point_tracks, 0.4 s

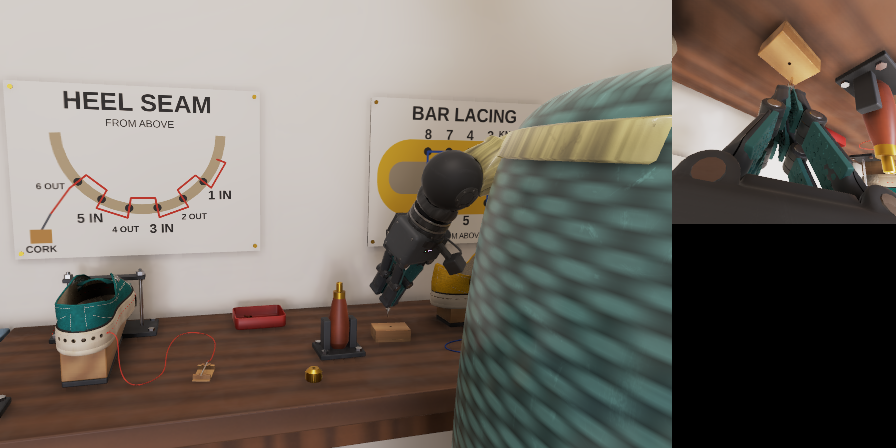R 85 110 884, -36 75 56, -79 8 -61, 2. Camera 315, 2 -99 -14
0: (417.0, 236.1, 0.817)
1: (390.0, 287.7, 0.890)
2: (380.6, 289.7, 0.877)

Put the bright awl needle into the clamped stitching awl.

0: (388.5, 195.9, 0.773)
1: (358.9, 254.6, 0.841)
2: (350.2, 256.3, 0.828)
